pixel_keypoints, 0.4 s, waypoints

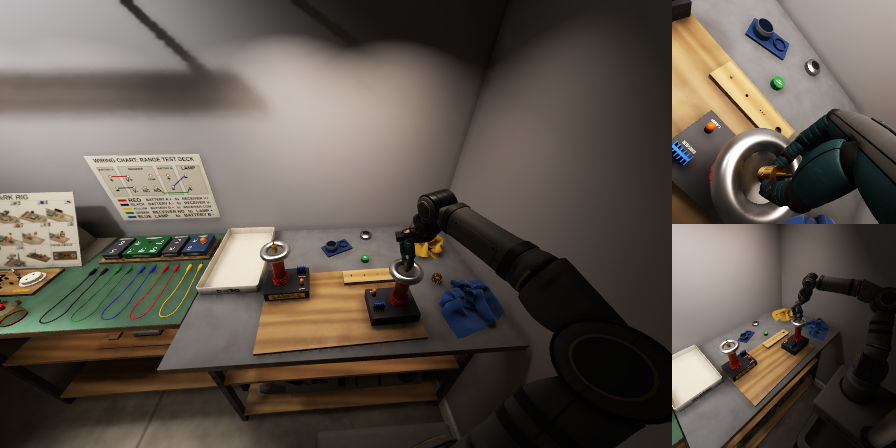R 200 113 631, 5 95 29, -11 -29 95, 5, tips 13 26 104, 13 51 105, 6 37 55. Base. Head -3 34. Camera 1511, 0 -83 -56

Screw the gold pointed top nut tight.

R589504469568559509572557488t501509497i502490496m500500498 E499500
